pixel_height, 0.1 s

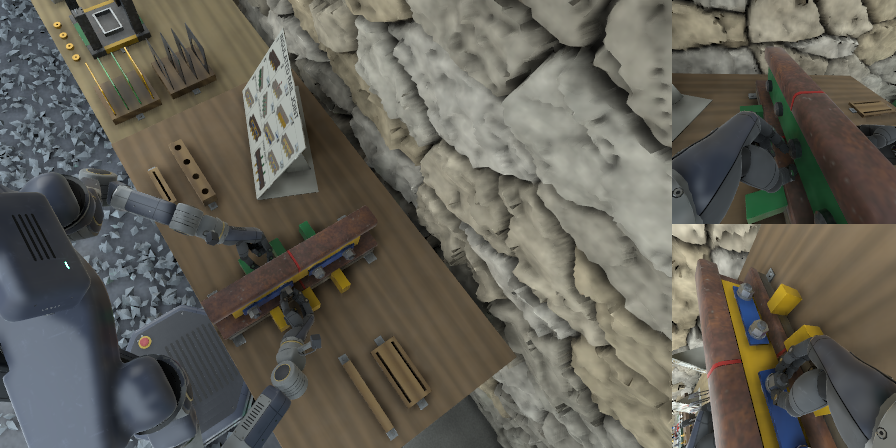R -48 1203 313, -48 8 88, 67 68 30, 21, tips 15 29 124, 24 66 126, 6 65 125, -10 41 65, -21 39 58. L -120 1197 398, 40 71 -58, -83 0 -56, 9, tips 15 -30 124, 15 -63 126, 6 -43 74, -10 -40 66, -21 -39 60. Base. Camera 1286, 6 91 40, 100 -7 0

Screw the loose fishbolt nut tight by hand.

R288295084500500500484t505540479i496475490m499480489r500500497l501501497 L262264089500501500501t500500500i500497500m500500500l500501499 B500500500
